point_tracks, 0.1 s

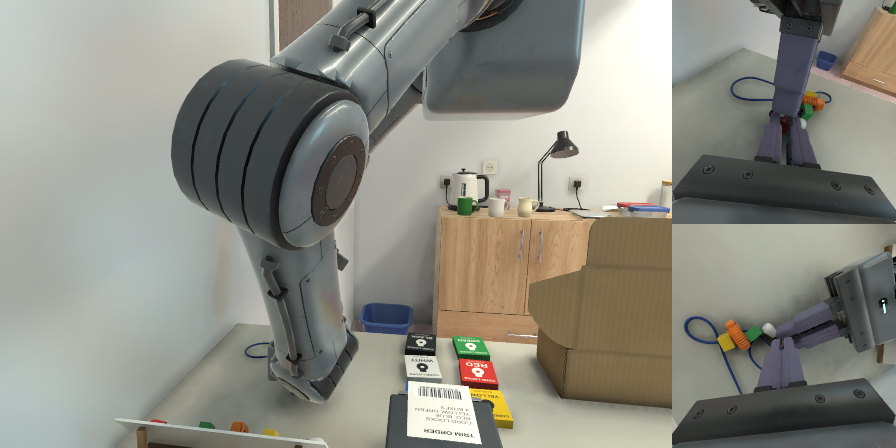R -71 202 770, 4 98 -21, -16 -21 -97, 4. L -67 232 755, -13 28 95, 99 -1 14, 13. Base. Camera 380, 0 -98 -18
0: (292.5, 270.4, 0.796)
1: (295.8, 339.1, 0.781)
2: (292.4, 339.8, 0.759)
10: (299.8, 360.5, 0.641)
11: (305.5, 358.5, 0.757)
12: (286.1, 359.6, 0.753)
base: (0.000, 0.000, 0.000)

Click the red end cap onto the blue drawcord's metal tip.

0: (292.8, 268.7, 0.796)
1: (297.9, 337.0, 0.794)
2: (290.9, 338.3, 0.746)
10: (299.5, 362.2, 0.639)
11: (301.3, 361.4, 0.755)
12: (289.5, 362.2, 0.752)
